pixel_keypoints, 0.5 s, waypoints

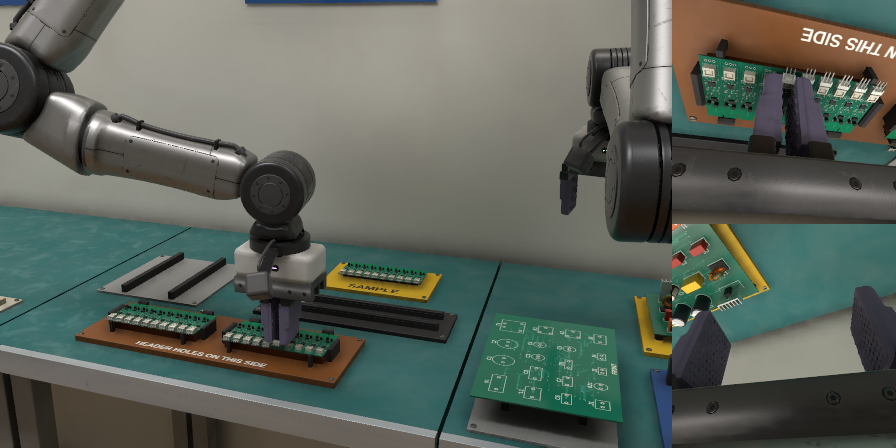R 364 -22 899, 7 92 38, -83 -16 53, 94. L -64 124 803, 0 96 29, -95 -10 31, 8. Base. Camera 1186, 0 -96 -28

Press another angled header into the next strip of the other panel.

R778343500816484500727466500 L443513502433652503458658501
